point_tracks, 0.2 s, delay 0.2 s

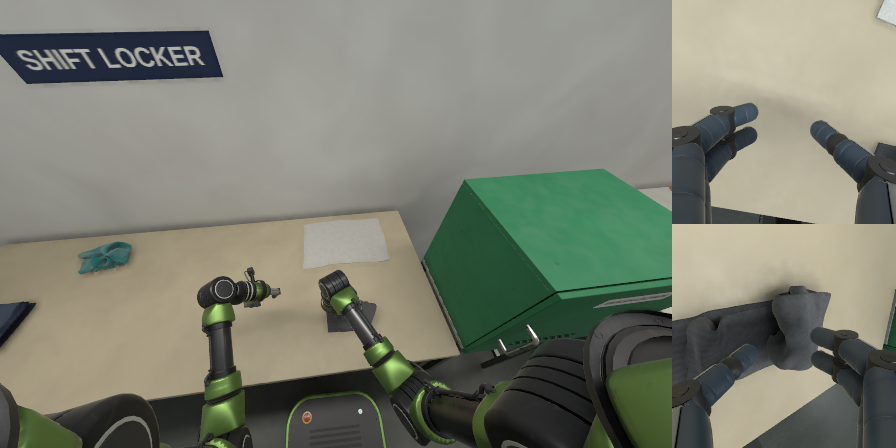R 58 331 859, 55 50 67, 83 -45 -34, 46, tips 0 -32 146, 12 31 147, -12 31 147. L -256 268 807, -3 45 89, 96 -25 16, 45, tips 0 32 146, 12 -30 147, -12 -31 147. Base. Head -5 48. Camera 1732, 0 -67 -74
0: (332.8, 300.9, 0.778)
1: (343.0, 312.0, 0.870)
2: (357.5, 306.6, 0.847)
3: (0.000, -0.032, 0.146)
4: (0.012, 0.031, 0.147)
5: (-0.012, 0.031, 0.147)
10: (254.3, 291.3, 0.700)
11: (273.0, 294.7, 0.812)
12: (254.8, 300.1, 0.802)
13: (0.000, 0.032, 0.146)
14: (0.012, -0.030, 0.147)
15: (-0.012, -0.031, 0.147)
base: (0.000, 0.000, 0.000)
head: (-0.087, 0.838)

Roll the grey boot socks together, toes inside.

0: (341.8, 296.9, 0.752)
1: (342.9, 309.1, 0.850)
2: (361.1, 304.3, 0.836)
3: (0.000, -0.036, 0.146)
4: (0.012, 0.034, 0.147)
5: (-0.012, 0.034, 0.147)
10: (254.4, 291.3, 0.700)
11: (273.0, 294.7, 0.812)
12: (254.8, 300.1, 0.802)
13: (0.000, 0.031, 0.146)
15: (-0.012, -0.030, 0.147)
head: (-0.085, 0.838)
